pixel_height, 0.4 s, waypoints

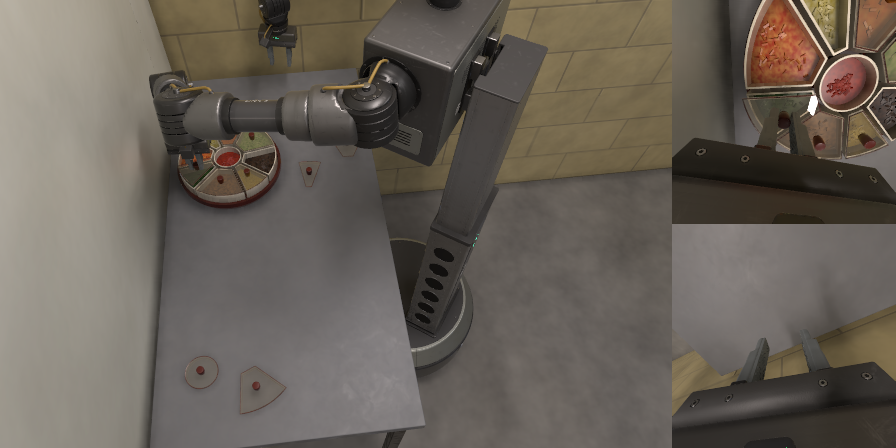R -180 1131 1347, 0 100 0, -99 0 12, 44. L -400 1166 955, -1 100 0, 100 1 4, 16. Base. Camera 1257, 0 84 54, 100 0 0

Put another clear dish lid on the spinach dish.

R280060126500500501500 L197168074500500500484 B500500500
